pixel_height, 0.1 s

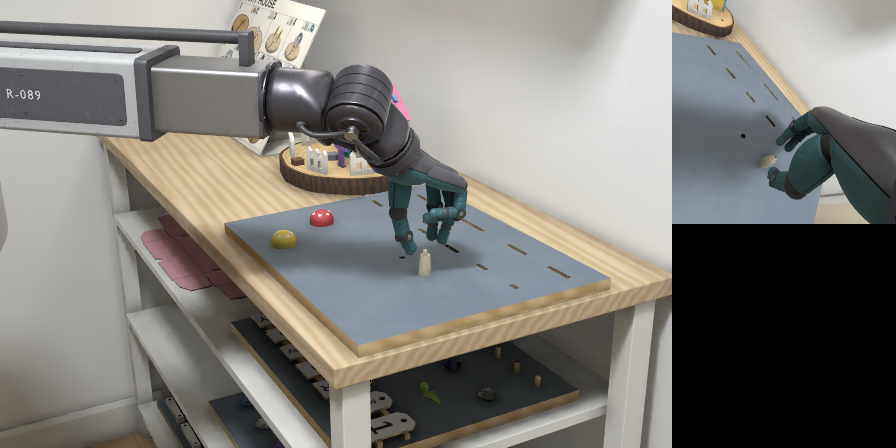R 99 438 1083, 4 100 0, 75 -3 66, 33, tips 15 23 121, 24 71 123, 6 71 123, -9 32 78, -18 32 70. Base. Camera 505, -1 36 93, 100 3 0

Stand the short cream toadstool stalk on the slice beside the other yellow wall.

R423240063500500500500t500500500i500500500m500500500r500500499l500500500 B500500500
